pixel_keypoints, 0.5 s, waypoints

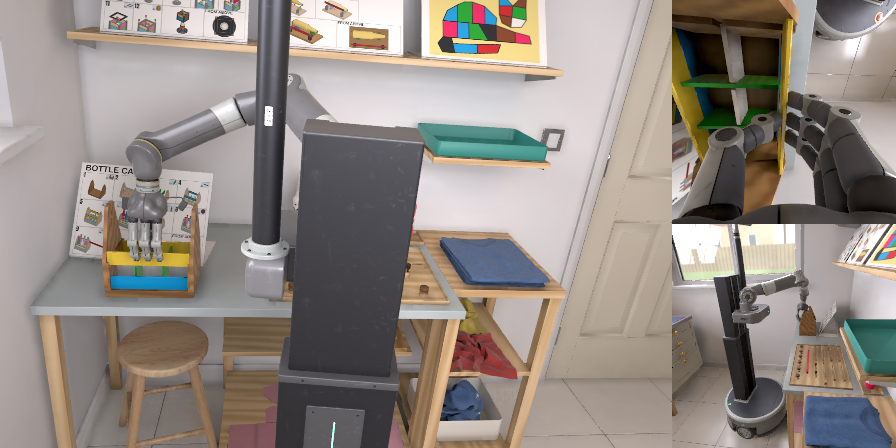R -512 78 1475, -8 96 28, 12 29 -95, 0, tips 0 -13 175, 30 10 178, 0 10 178, -30 9 178. Base. Camera 814, 9 -92 -38

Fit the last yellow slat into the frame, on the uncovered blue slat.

R314495508315555508313559508t500528485i500484493m500485494r500484493
